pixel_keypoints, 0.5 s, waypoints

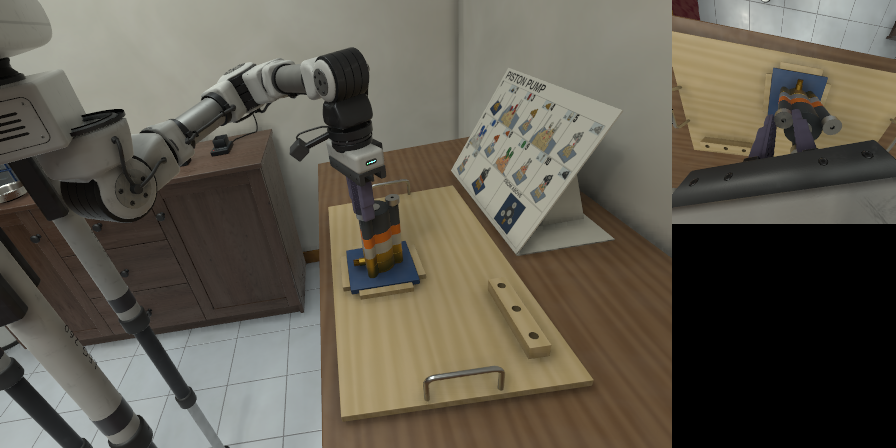R 47 -25 656, 18 84 52, -42 -41 81, 24. Base. Camera 504, -17 -84 -52

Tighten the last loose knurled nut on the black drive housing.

R515380499528481514524473486 B500500500
